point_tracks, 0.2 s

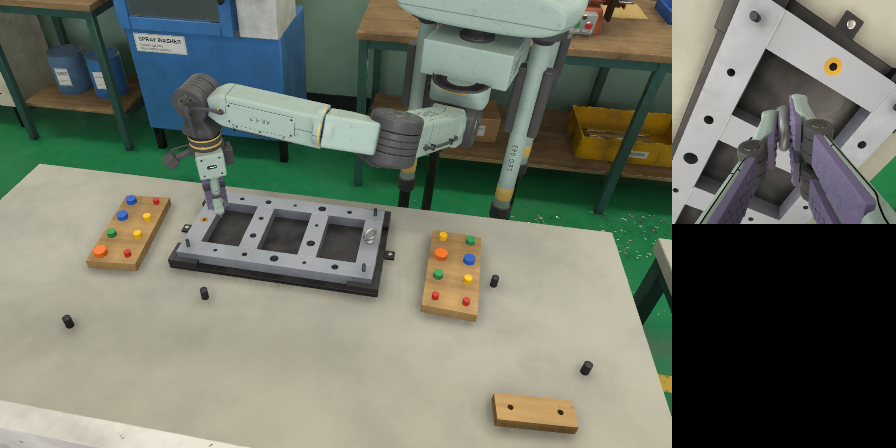R -251 -44 1102, 0 75 66, -33 -62 71, 7. Base. Camera 806, 1 -76 -66
0: (207.6, 154.8, 1.023)
1: (217.8, 206.0, 1.093)
2: (215.6, 198.4, 1.112)
base: (0.000, 0.000, 0.000)

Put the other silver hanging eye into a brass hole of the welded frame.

0: (193.5, 151.4, 1.051)
1: (204.0, 200.5, 1.123)
2: (202.3, 195.2, 1.137)
